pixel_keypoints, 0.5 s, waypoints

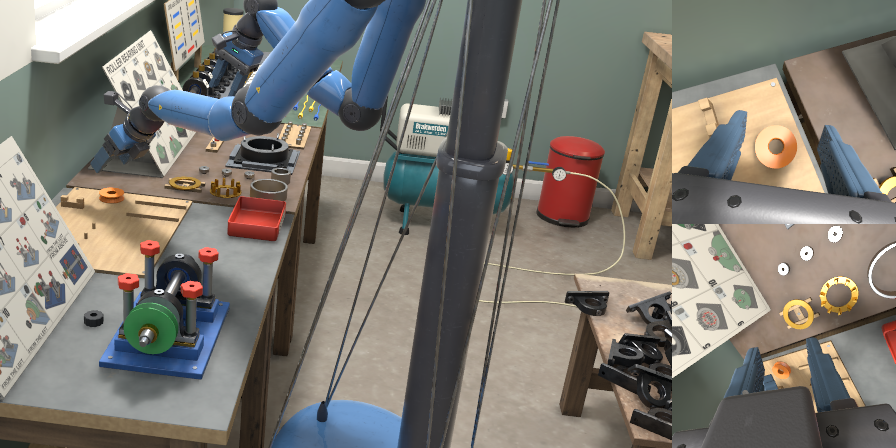R -261 -318 2074, -42 75 51, 79 58 -19, 44. L -507 -142 2002, -60 50 63, 56 -29 77, 70. Base. Camera 832, 9 -91 -41

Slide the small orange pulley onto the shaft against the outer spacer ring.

R406252506 L300385508 B500500500
